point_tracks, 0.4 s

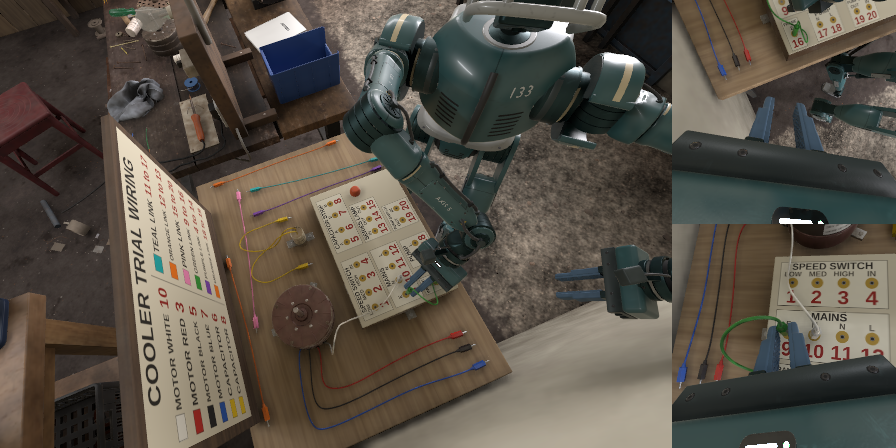R 184 153 734, -47 68 57, -60 -72 36, 12. L 441 120 588, -44 25 86, 22 -90 38, 25. Base. Camera 1598, -8 -41 -91
0: (445.4, 256.2, 0.665)
1: (416.4, 292.2, 0.728)
2: (407.1, 281.5, 0.739)
10: (646.0, 279.6, 0.485)
11: (563.3, 274.1, 0.597)
12: (564.7, 297.1, 0.579)
base: (0.000, 0.000, 0.000)

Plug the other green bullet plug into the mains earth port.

0: (444.5, 256.4, 0.669)
1: (414.0, 290.2, 0.733)
2: (408.3, 283.6, 0.740)
10: (646.1, 279.5, 0.484)
11: (563.3, 274.1, 0.597)
12: (564.7, 297.1, 0.579)
